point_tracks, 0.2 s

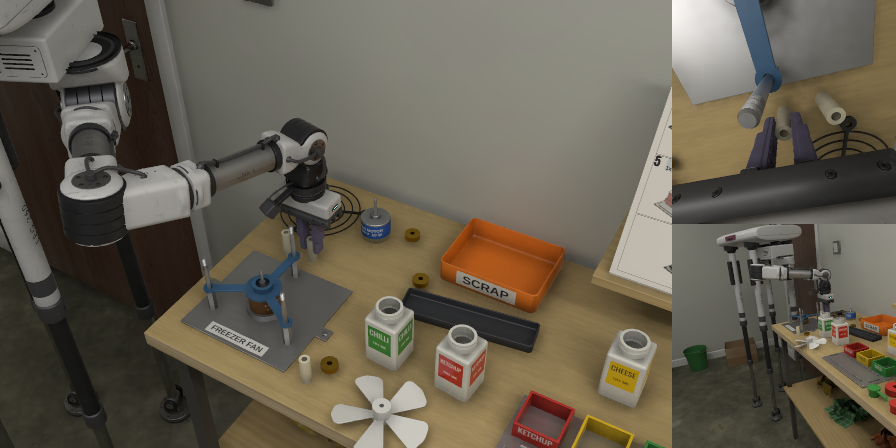R -44 36 1451, 5 76 64, -84 -32 44, 17. Base. Camera 998, -5 -76 -64
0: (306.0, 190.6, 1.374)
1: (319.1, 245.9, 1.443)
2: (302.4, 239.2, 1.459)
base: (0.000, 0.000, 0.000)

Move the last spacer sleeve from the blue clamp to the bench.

0: (306.0, 191.1, 1.375)
1: (322.6, 247.6, 1.441)
2: (299.0, 238.3, 1.463)
